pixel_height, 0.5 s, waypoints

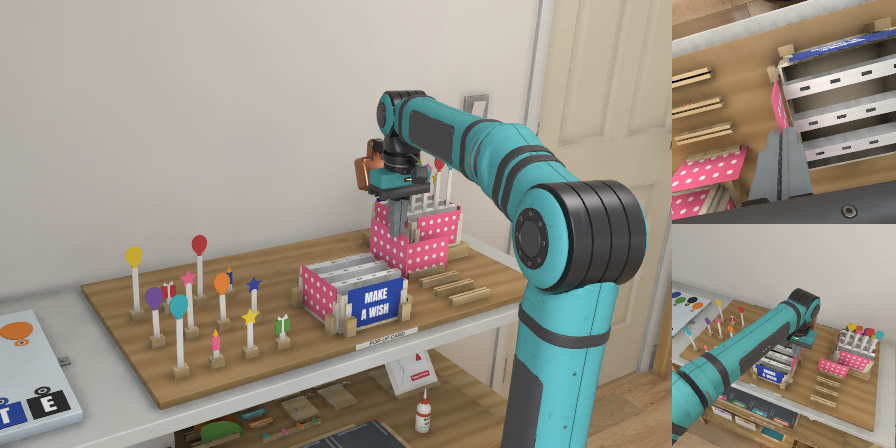R 134 480 1272, 1 100 0, -86 1 -52, 1. Base. Camera 654, 1 35 94, 100 -4 0

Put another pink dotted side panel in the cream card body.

R394233165499498500499 B500500500
